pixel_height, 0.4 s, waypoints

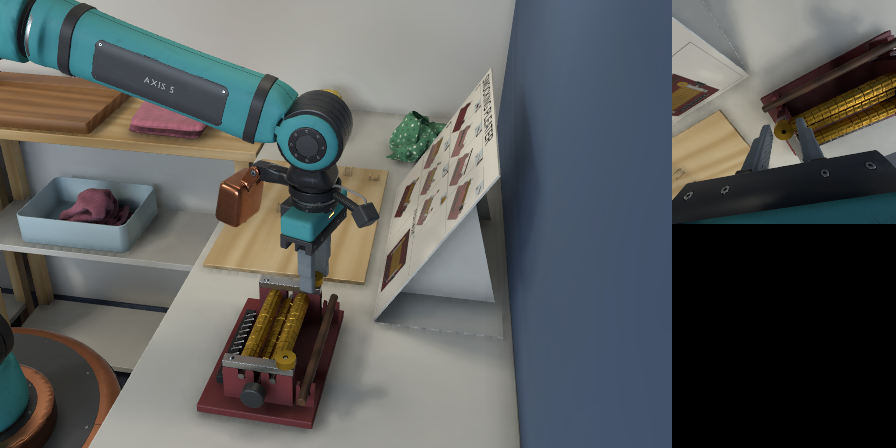R -17 595 837, 0 100 1, -43 1 -90, 33. Camera 688, 1 52 85, 100 -2 0

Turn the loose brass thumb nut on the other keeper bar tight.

R314275092500501500467
